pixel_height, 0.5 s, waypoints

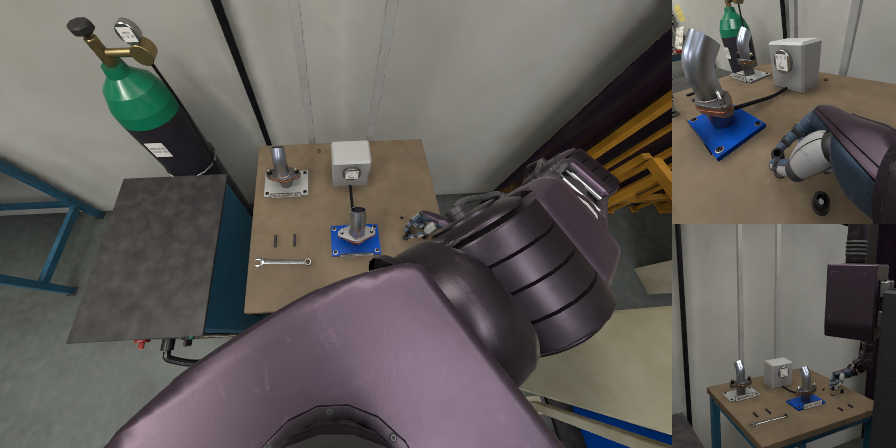R 222 695 282, -64 71 -30, -43 0 90, 3, tips 12 28 105, 14 51 106, 5 37 56, -8 33 51, -17 33 46. Base. Head -32 66. Camera 735, 0 91 41, 100 0 0

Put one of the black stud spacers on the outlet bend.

R410230048500500500497t502513496i502487496m500501497r500501497l500501498 B500500500 E501500
